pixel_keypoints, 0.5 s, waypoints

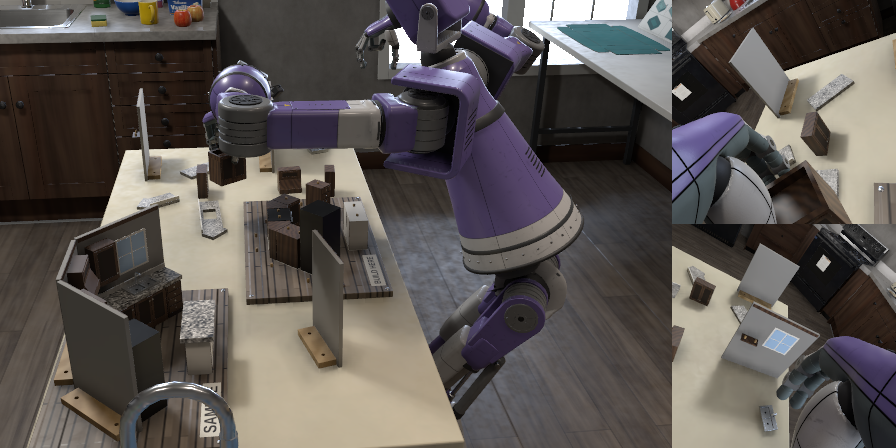R 110 -419 2072, -1 90 44, -98 -10 17, 63, tips 15 7 124, 23 86 125, 6 85 125, -10 40 66. L -247 -158 1791, -2 89 45, 68 34 -65, 42, tips 15 -17 124, 24 -73 125, 7 -74 125, -10 -42 56. Base. Camera 831, 1 -90 -44

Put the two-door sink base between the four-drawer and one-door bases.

R542191500559261500524259500t500500500i500500500m500500500r500500500 L452310500461390504446384496t501478495i499511497m499512496r500500501
